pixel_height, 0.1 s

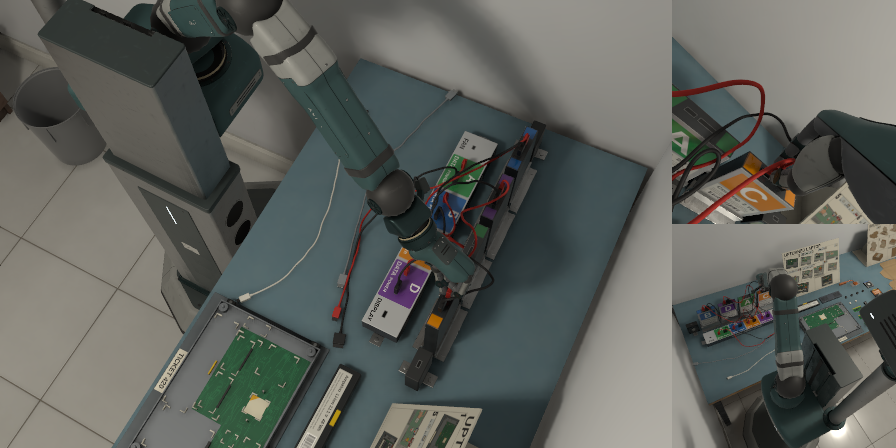R 106 1255 492, -2 98 -18, 82 -9 -56, 0, tips 12 39 124, 16 56 126, 7 45 63. Base. Camera 1431, -7 89 45, 100 7 0

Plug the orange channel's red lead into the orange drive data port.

R449289176500500500500t504511496i502489496m500500500 B500500500
